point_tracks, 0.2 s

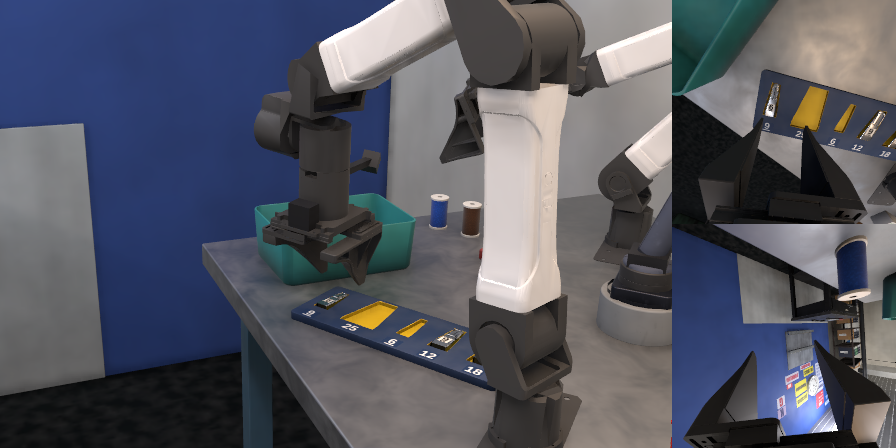R 195 -124 1378, -85 28 45, -32 41 -86, 75. L 8 56 1005, -3 92 38, 83 23 -51, 52. Camera 453, 2 -94 -34
0: (518.4, 125.7, 1.324)
1: (456.1, 140.4, 1.419)
2: (444.9, 159.0, 1.337)
10: (344.5, 175.9, 0.960)
11: (366.3, 276.4, 0.987)
12: (317.3, 261.0, 1.023)

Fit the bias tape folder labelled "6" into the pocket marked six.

10: (344.0, 176.5, 0.961)
11: (366.5, 277.2, 0.986)
12: (317.7, 262.5, 1.024)
